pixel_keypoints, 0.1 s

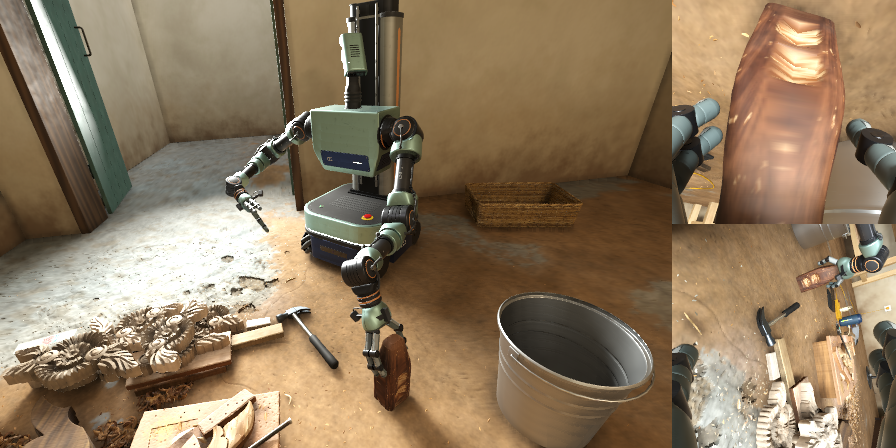R -303 -18 1321, 63 63 -46, -7 -54 -84, 126, tips 0 -75 146, 12 74 147, -12 74 147. L 141 338 820, 35 94 3, 67 -28 69, 94, tips 0 56 145, 12 -55 147, -12 -55 147. Camera 805, -5 -90 -44

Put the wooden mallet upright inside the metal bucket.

R410466500 L540634481564675506543721489t500501500i500499500m500499500
